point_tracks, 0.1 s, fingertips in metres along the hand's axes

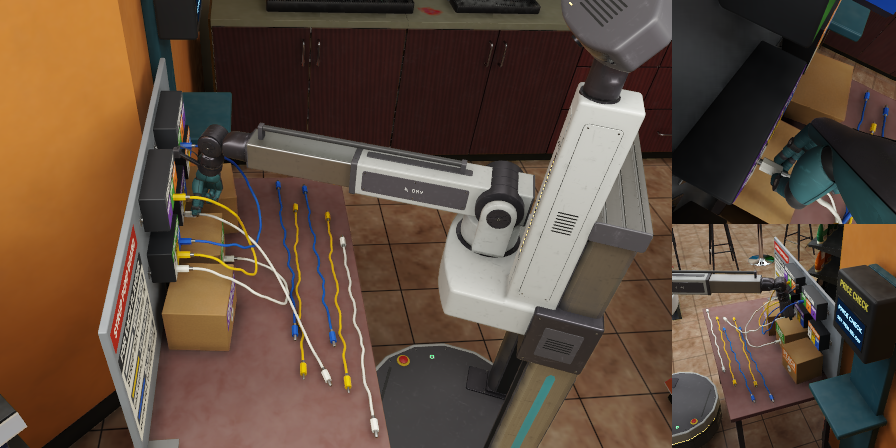R -390 -36 1682, -25 96 8, -10 -11 99, 9, tips 15 35 122, 23 60 122, 8 58 123, -8 29 64, -17 31 56. Base. Camera 2095, 6 -74 -66
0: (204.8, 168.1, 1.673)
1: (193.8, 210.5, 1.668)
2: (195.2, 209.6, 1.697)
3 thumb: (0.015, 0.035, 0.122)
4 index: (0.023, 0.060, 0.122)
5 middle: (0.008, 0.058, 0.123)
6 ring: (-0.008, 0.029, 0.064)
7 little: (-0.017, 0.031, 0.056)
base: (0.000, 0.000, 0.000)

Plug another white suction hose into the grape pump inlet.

0: (201.1, 168.5, 1.669)
1: (190.1, 210.9, 1.669)
2: (191.0, 210.3, 1.689)
3 thumb: (0.020, 0.068, 0.104)
4 index: (0.020, 0.043, 0.116)
5 middle: (0.004, 0.039, 0.113)
6 ring: (-0.009, 0.029, 0.063)
7 little: (-0.016, 0.031, 0.057)
